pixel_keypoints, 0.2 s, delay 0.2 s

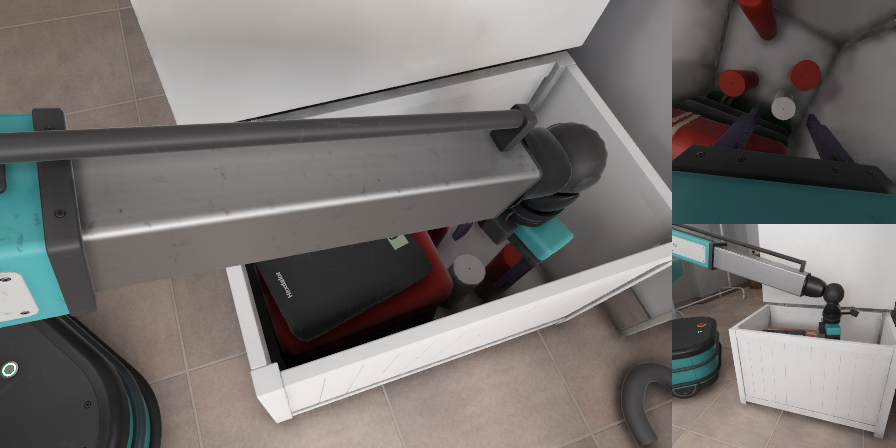R 228 51 731, -6 45 89, 56 75 -34, 88. Camera 897, 6 -45 -89

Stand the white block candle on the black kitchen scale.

R659516560
